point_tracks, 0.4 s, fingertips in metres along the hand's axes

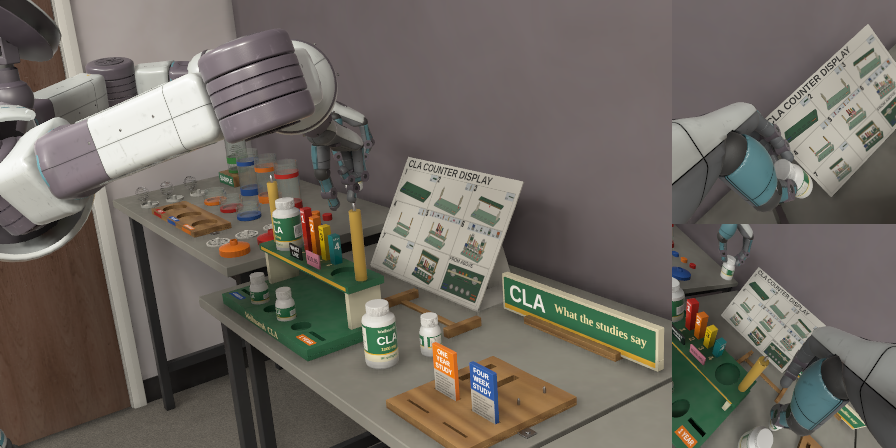R 14 -53 1576, 11 95 29, 68 -29 67, 15, tips 22 34 153, 23 83 155, 9 54 93. L 39 -161 2063, 11 95 30, -95 18 -24, 24, tips 22 -35 153, 34 -78 155, 8 -80 154. Base. Camera 744, -10 -95 -29
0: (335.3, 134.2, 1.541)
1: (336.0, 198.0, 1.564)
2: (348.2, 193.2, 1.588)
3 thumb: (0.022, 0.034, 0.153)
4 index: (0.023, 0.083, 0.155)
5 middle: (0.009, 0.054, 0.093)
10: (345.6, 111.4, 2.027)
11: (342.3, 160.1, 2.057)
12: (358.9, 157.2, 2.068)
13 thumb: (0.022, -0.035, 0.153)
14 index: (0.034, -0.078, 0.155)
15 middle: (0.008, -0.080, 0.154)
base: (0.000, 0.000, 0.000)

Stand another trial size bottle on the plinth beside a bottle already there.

0: (335.0, 134.0, 1.541)
1: (335.8, 197.8, 1.564)
2: (348.0, 193.1, 1.588)
10: (330.3, 102.1, 1.927)
11: (329.7, 152.5, 1.964)
12: (341.5, 151.8, 1.958)
13 thumb: (0.023, -0.050, 0.149)
14 index: (0.033, -0.070, 0.151)
15 middle: (0.008, -0.073, 0.151)
